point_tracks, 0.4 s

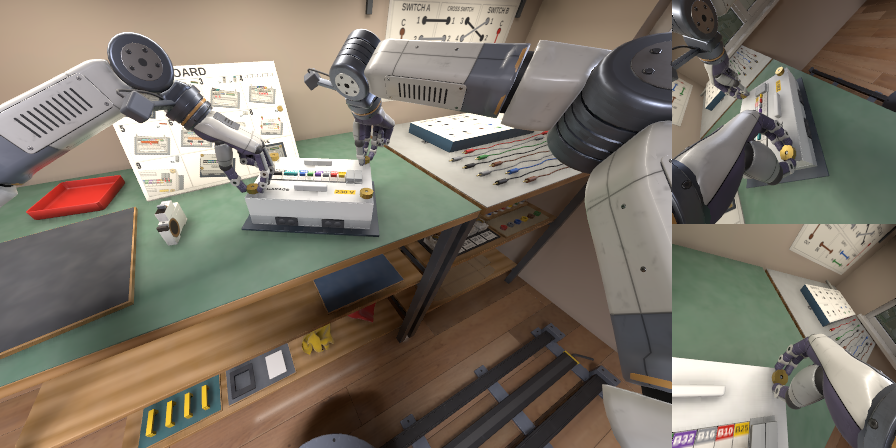R 72 -167 558, 0 75 66, 49 -57 65, 18, tips 14 29 124, 24 62 126, 6 63 124, -9 40 57, -22 41 52. L -171 -79 456, 0 75 66, -98 13 -15, 18, tips 15 -30 124, 23 -63 125, 6 -63 125, -10 -41 58, -21 -40 52. Base. Head -2 41. Camera 337, 0 -75 -66
0: (368.6, 102.5, 0.478)
1: (360.6, 158.8, 0.545)
2: (366.9, 153.0, 0.570)
3: (0.014, 0.029, 0.124)
4: (0.024, 0.062, 0.126)
5: (0.006, 0.063, 0.124)
6: (-0.009, 0.040, 0.057)
7: (-0.022, 0.041, 0.052)
10: (233.2, 122.5, 0.377)
11: (241.0, 185.3, 0.453)
12: (260.4, 183.4, 0.458)
13: (0.015, -0.030, 0.124)
14: (0.023, -0.063, 0.125)
15: (0.006, -0.063, 0.125)
16: (-0.010, -0.041, 0.058)
17: (-0.021, -0.040, 0.052)
base: (0.000, 0.000, 0.000)
head: (-0.036, 0.720)

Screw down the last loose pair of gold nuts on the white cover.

0: (368.8, 102.2, 0.478)
1: (360.2, 156.6, 0.553)
2: (367.6, 154.5, 0.561)
3: (0.017, 0.043, 0.120)
4: (0.023, 0.055, 0.123)
5: (0.006, 0.058, 0.123)
6: (-0.010, 0.043, 0.056)
7: (-0.021, 0.042, 0.051)
10: (233.9, 122.4, 0.377)
11: (246.3, 183.3, 0.458)
12: (256.2, 185.3, 0.453)
13: (0.016, -0.042, 0.120)
14: (0.022, -0.058, 0.124)
15: (0.006, -0.056, 0.122)
16: (-0.011, -0.041, 0.057)
17: (-0.021, -0.041, 0.051)
